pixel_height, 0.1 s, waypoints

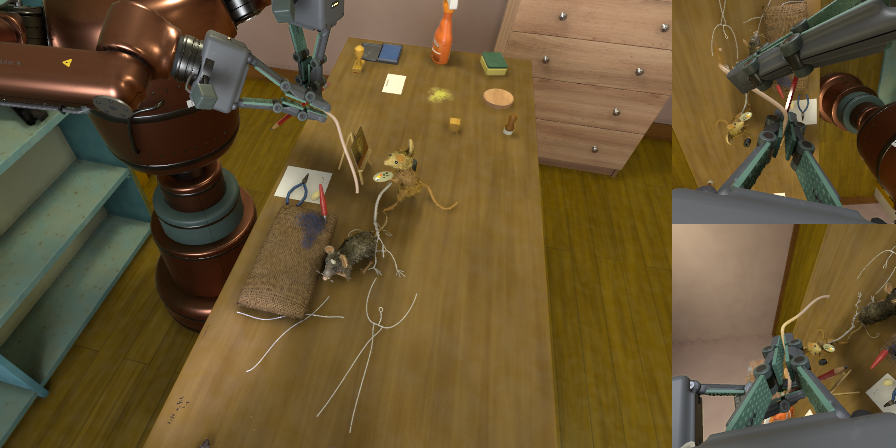R -28 401 588, 89 44 7, -39 85 -37, 4. L -39 414 661, 0 100 0, -83 0 56, 5. Camera 764, 1 75 66, 100 -1 0

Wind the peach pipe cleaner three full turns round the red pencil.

R314113352513500511496 L310089350500536500496
